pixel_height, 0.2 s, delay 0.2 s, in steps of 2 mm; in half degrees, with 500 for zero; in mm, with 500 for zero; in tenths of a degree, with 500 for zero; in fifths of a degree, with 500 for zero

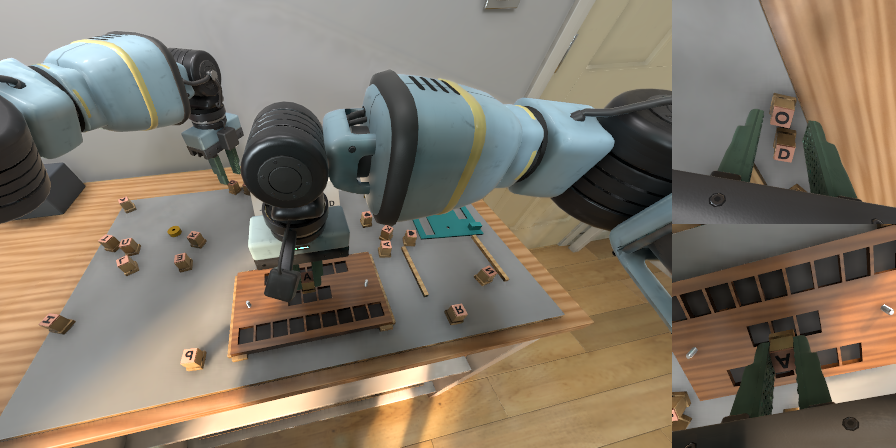R -43 324 190, 0 100 0, -98 0 -19, 17. L -250 339 478, 0 100 -1, 40 1 91, 34. Base. Head 0 47. Camera 1224, 0 73 68, 100 0 0

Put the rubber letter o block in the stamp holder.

R307286438500500500483 L231181431 E500500
